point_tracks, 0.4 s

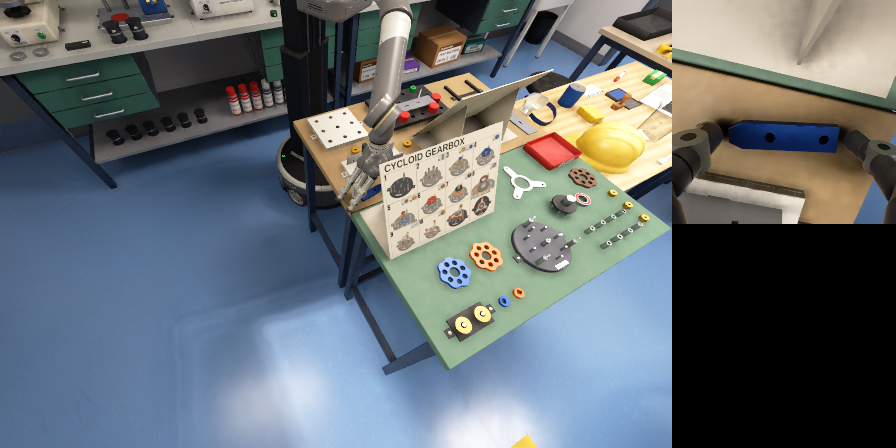R 127 -121 965, 1 60 80, -80 49 -35, 109, tips 0 -67 176, 30 125 157, 0 65 178, -30 123 159. Base. Camera 1588, 4 -54 -84
0: (375.4, 160.9, 0.869)
1: (385.6, 179.8, 0.987)
2: (357.4, 196.4, 0.942)
3: (0.000, -0.067, 0.176)
4: (0.030, 0.125, 0.157)
5: (0.000, 0.065, 0.178)
6: (-0.030, 0.123, 0.159)
base: (0.000, 0.000, 0.000)

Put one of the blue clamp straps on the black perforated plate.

0: (375.1, 161.3, 0.871)
1: (385.3, 180.2, 0.990)
2: (357.3, 196.7, 0.945)
6: (-0.030, 0.125, 0.157)
